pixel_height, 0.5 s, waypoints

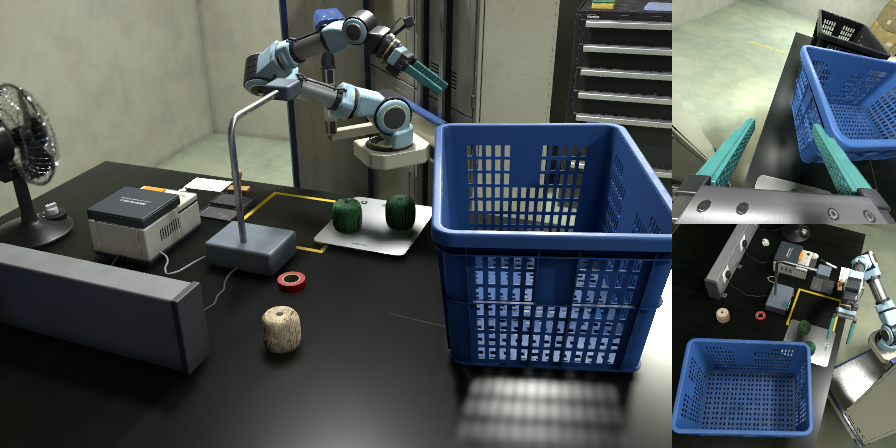R 228 492 1707, 77 56 -31, -28 -14 -95, 80. Camera 841, -2 45 89, 100 5 0

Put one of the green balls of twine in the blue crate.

R410149204500530561500
